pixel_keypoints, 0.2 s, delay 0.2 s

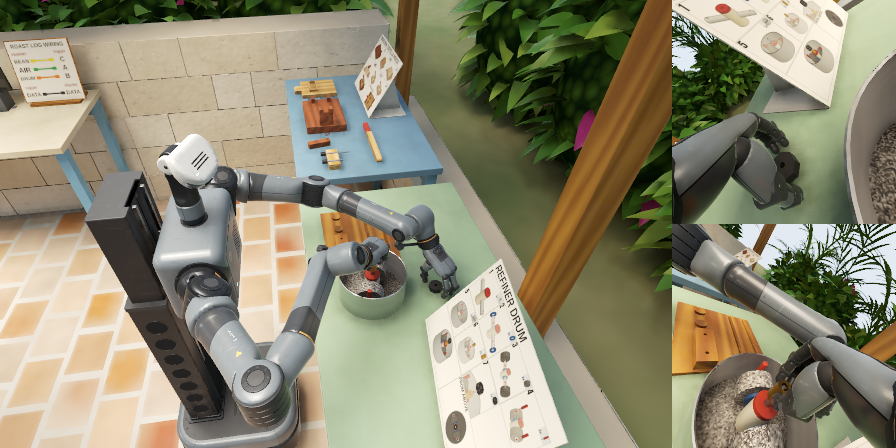R 102 109 1172, 14 57 81, 60 -70 39, 15, tips 17 30 123, 25 61 124, 6 62 124, -14 43 57. L 302 188 1256, 2 74 67, -69 -47 54, 59, tips 17 -9 123, 27 -84 125, 6 -85 124, -13 -41 66. Base. Camera 1011, -2 -74 -67

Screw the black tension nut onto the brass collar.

R532522500532560502537552497t503518494i499490496m500494498r500500500 L605550500589581498607599502t500498500i500501500m500502500r500500499 B500500500
